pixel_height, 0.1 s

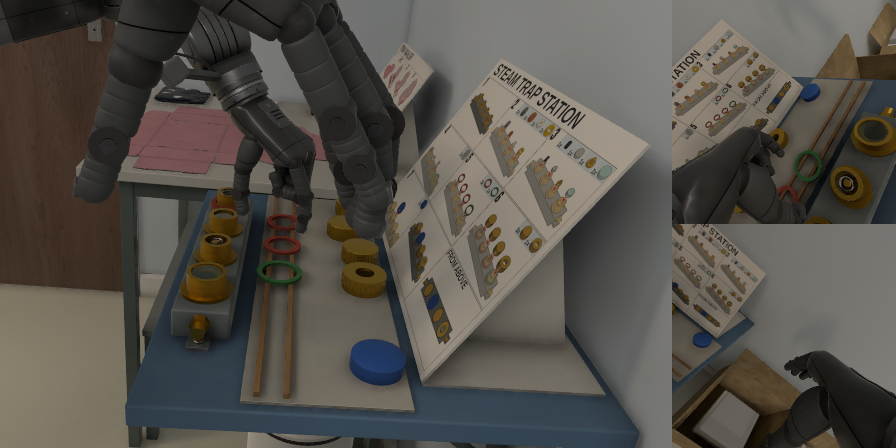R -37 104 261, 0 100 0, 99 0 12, 96, tips 15 -12 123, 21 106 124, 4 106 125, -13 107 122, -28 104 102. L -45 306 691, -1 100 0, -92 -1 40, 45, tips 15 -6 124, 15 -87 126, 7 -43 74, -10 -40 65, -22 -40 58. Base. Camera 386, 5 41 91, 99 -11 0

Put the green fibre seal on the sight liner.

R229184282500500500500 L280239057499513499499t500500500i500501500m500500500r500499501l501501501 B500500500
